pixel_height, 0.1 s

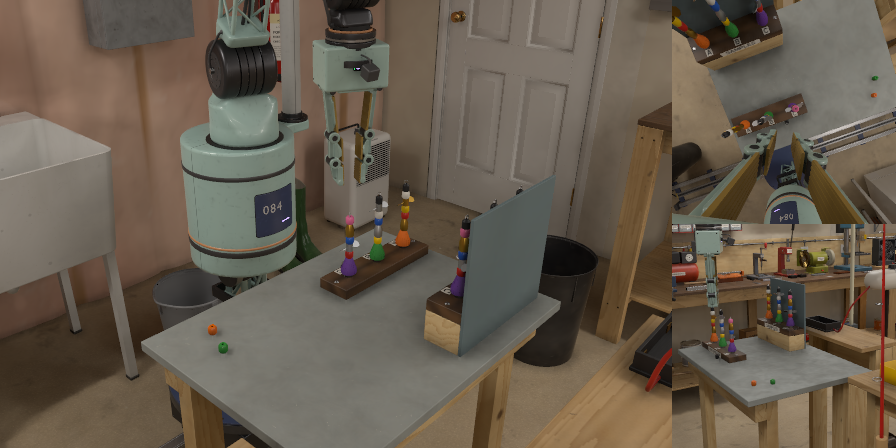R 28 465 1215, 0 100 0, -95 0 -32, 30. Camera 682, 0 43 90, 100 -1 0

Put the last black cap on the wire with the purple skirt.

R345182191500482501500
